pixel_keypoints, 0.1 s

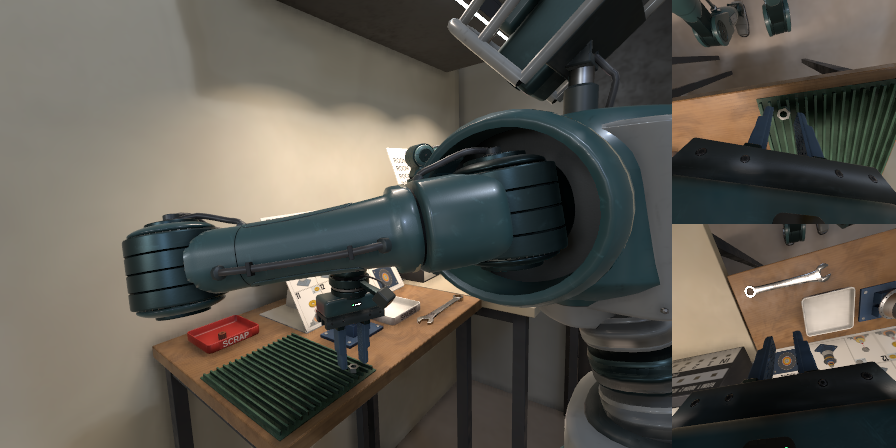R 232 30 910, 7 99 13, -69 14 -71, 26. L 30 238 602, 5 99 13, -91 10 -41, 31. Base. Camera 1227, -6 -99 -13

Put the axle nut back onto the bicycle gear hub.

R583448500 L513604502503706502528695502 B500500500
